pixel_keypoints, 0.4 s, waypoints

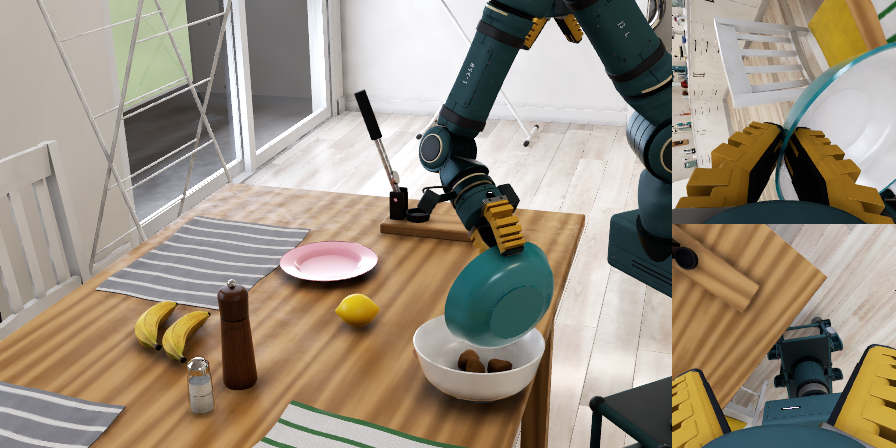R 441 -369 1891, 4 93 37, 91 -18 37, 87. L 242 39 1289, 37 76 -53, -18 62 76, 2. Camera 770, -4 -93 -37

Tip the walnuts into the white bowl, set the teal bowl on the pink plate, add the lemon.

R713147500 L642408468668526490673520491
